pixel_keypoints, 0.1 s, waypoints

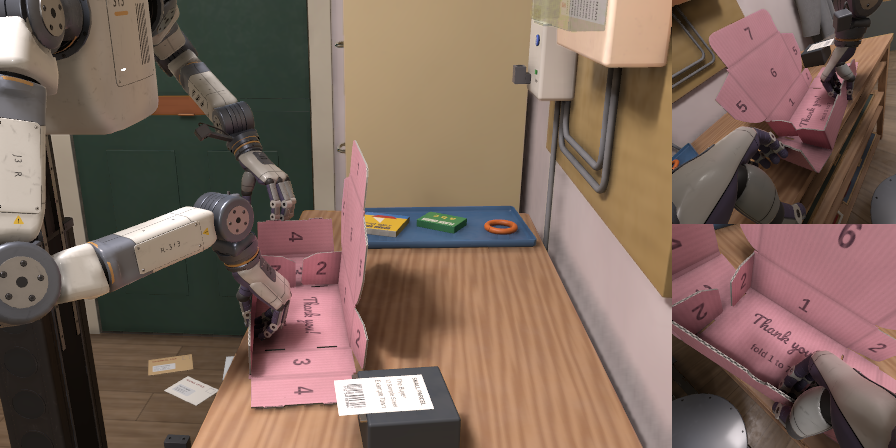R -138 166 1164, -33 82 47, 94 24 24, 0, tips 16 40 122, 20 52 122, 4 53 122, -12 52 119, -28 58 110. L -150 -11 1394, -4 99 13, -79 -11 60, 60, tips 15 -9 125, 21 -84 125, 4 -84 125, -13 -85 122, -27 -87 109. Base. Camera 1331, -2 -94 -34

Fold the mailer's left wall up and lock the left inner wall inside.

R438569501411650501423653501t504531484i500491496m500497499r500502501l500500500 L435401487423485496444494480t500499500i500498500m500501500r500500500l500501500 B500500500
